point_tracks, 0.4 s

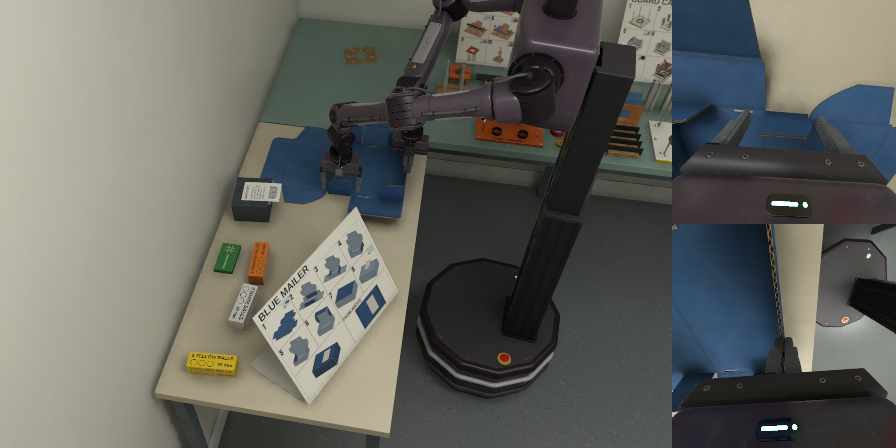R 228 -178 2140, -3 75 66, 99 13 -11, 3. L 16 -119 2098, 0 65 76, -99 -13 11, 95. Base. Camera 2382, 0 -65 -76
0: (410.1, 135.9, 2.061)
1: (402.9, 166.9, 2.141)
2: (410.0, 167.7, 2.139)
10: (340.1, 157.1, 2.007)
11: (321.8, 182.6, 2.104)
12: (358.2, 187.0, 2.092)
base: (0.000, 0.000, 0.000)

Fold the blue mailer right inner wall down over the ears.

0: (409.9, 137.2, 2.065)
1: (403.2, 168.2, 2.146)
2: (409.6, 168.9, 2.143)
10: (347.5, 154.6, 1.992)
11: (330.8, 180.7, 2.089)
12: (363.4, 184.7, 2.077)
